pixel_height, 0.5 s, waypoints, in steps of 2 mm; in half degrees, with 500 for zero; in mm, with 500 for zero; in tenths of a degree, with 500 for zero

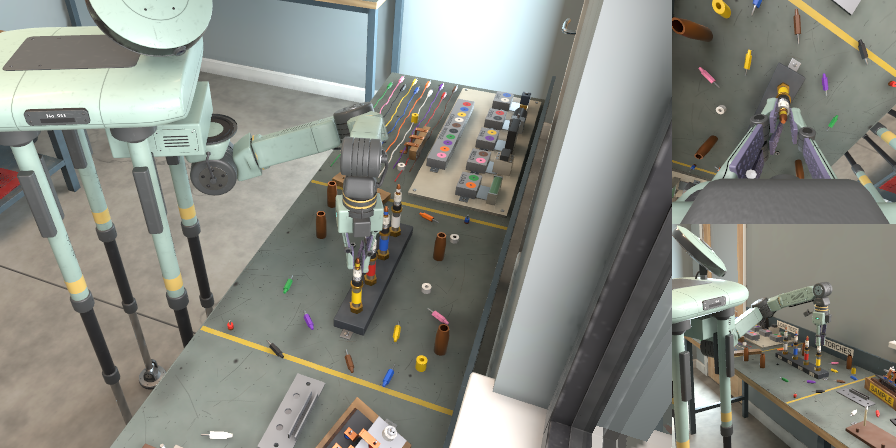R 43 833 882, -1 100 0, -100 -1 -9, 14. Base. Camera 1854, 0 64 77, 100 0 0

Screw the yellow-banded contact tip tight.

R360246530500500499529 B500500500
